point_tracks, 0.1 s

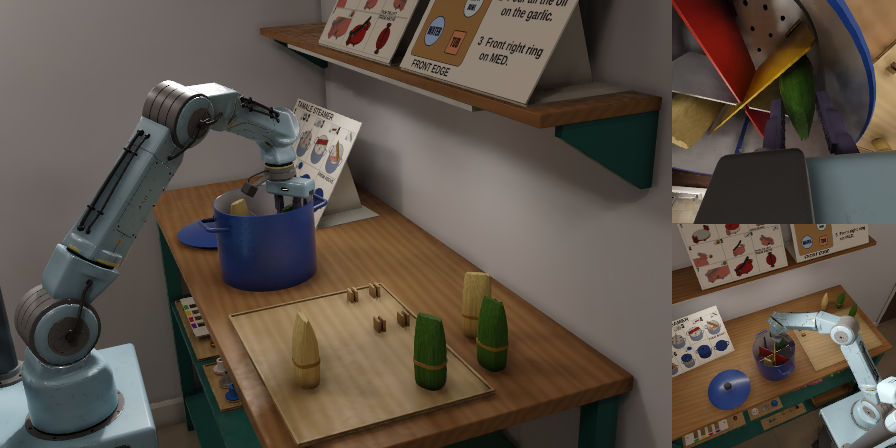R -118 -20 1667, 5 93 35, 87 14 -47, 32. Camera 706, -5 -93 -35
0: (278.1, 161.9, 1.624)
1: (272.4, 212.5, 1.679)
2: (291.9, 215.5, 1.654)

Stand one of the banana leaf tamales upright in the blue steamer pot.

0: (278.3, 164.6, 1.626)
1: (274.4, 215.3, 1.679)
2: (290.3, 217.8, 1.659)
